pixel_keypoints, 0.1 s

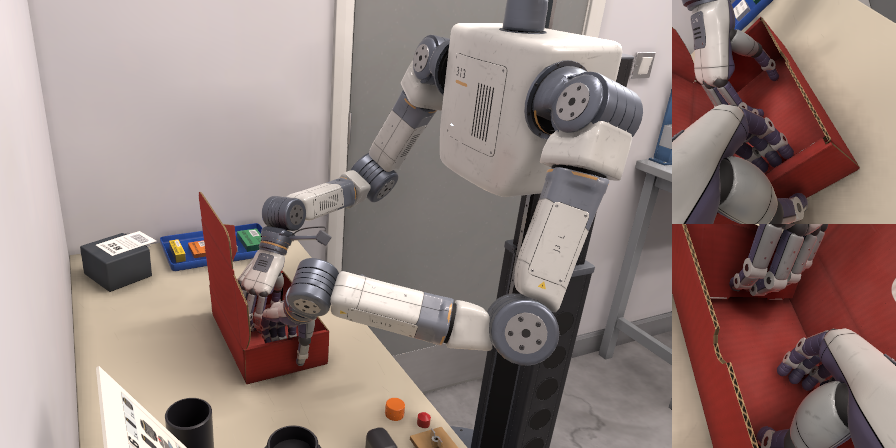R -145 195 1243, -5 91 41, -39 36 -85, 53, tips 15 13 124, 21 81 125, 4 81 125, -13 81 122, -28 83 109. L -76 235 1112, -4 91 41, 43 39 -81, 35, tips 15 -21 124, 21 -72 125, 4 -72 126, -12 -73 122, -28 -74 109. Base. Camera 710, 4 -91 -41

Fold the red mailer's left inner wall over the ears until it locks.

R430571506440631509421661505t500499501i500499501m500501501r500500500l500500500 L459605499462699502453676498t500495500i500501500m500501500r500506500l500506500
